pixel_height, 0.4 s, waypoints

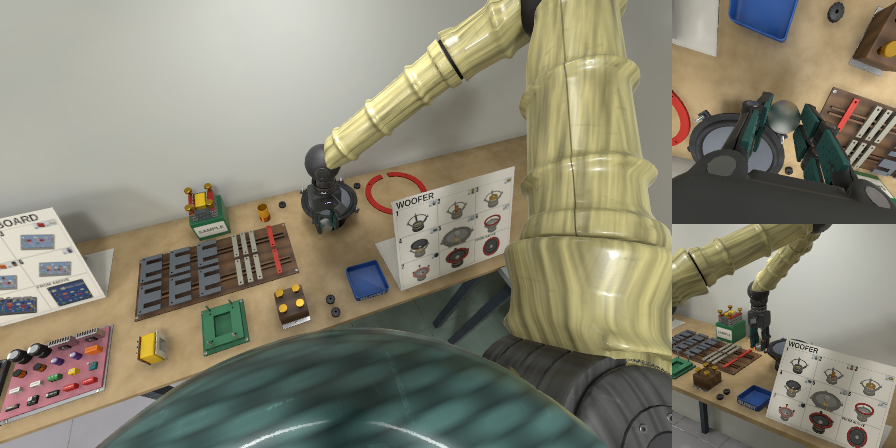R -31 676 535, 0 100 1, -94 1 -35, 39. Base. Head -19 52. Camera 845, 0 79 62, 100 0 0

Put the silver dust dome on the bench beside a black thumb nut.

R323262110500500500496 B500500500
